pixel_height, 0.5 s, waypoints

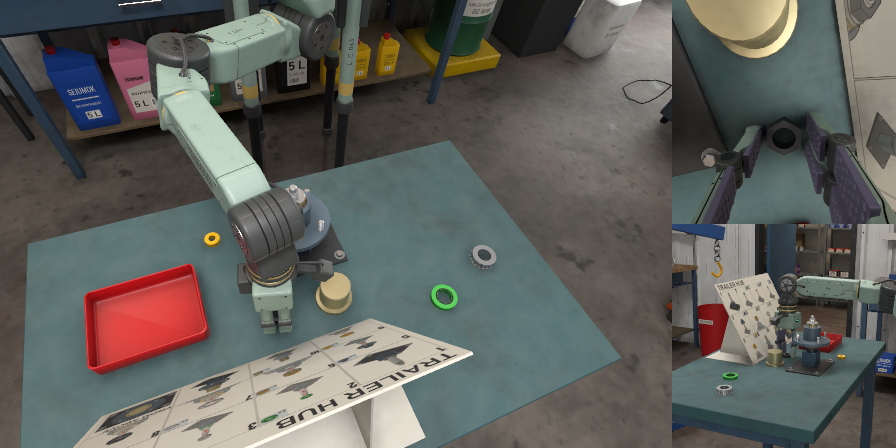R -55 622 268, 0 100 0, 12 0 -99, 40. Base. Camera 642, 6 81 58, 100 -7 0

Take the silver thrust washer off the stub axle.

R275303045500500500511 B500501500
